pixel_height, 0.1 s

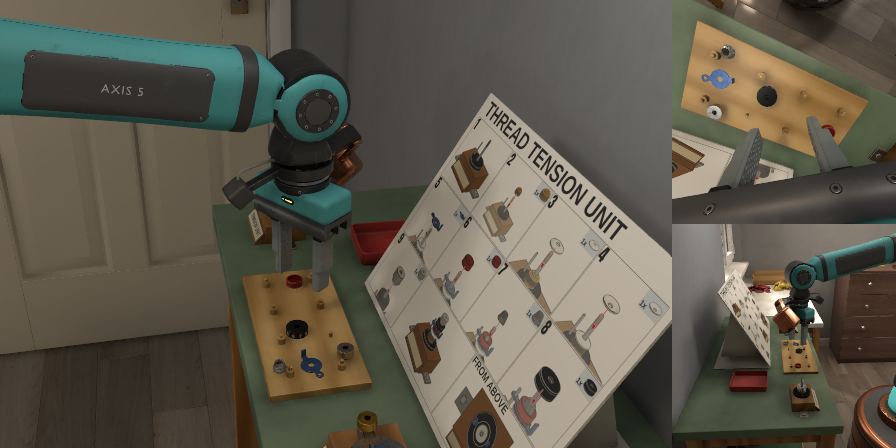R -31 536 811, 0 100 1, -77 -1 64, 49. Camera 616, 1 50 86, 100 -2 0

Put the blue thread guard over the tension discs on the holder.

R309316065499524500500
